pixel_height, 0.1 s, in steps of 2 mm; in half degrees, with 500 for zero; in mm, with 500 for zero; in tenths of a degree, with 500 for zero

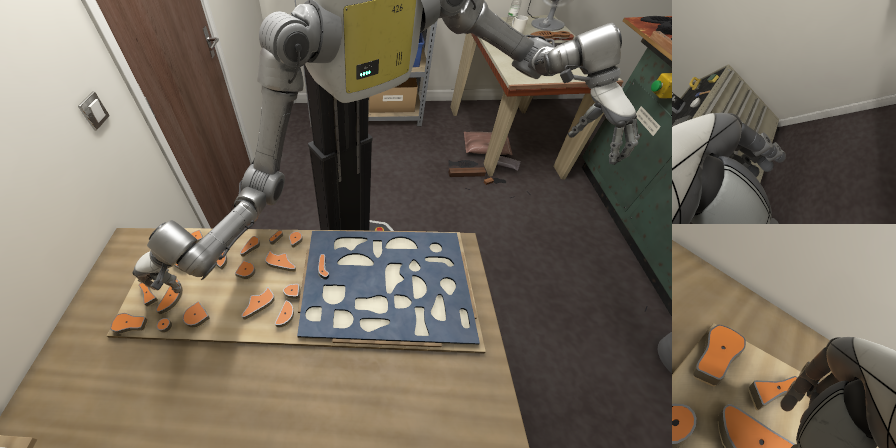R -499 784 479, 0 100 0, -97 0 23, 32, tips 13 18 134, 16 84 135, 7 47 80, -11 43 71. L 621 574 731, 0 100 0, -51 0 86, 104, tips 9 10 133, 25 -112 135, 6 -113 135, -11 -113 131. Base. Camera 1737, -4 75 65, 100 6 0

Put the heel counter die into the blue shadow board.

R164288473500500500499t500500500m500500500r500500500 L592144581500500500500
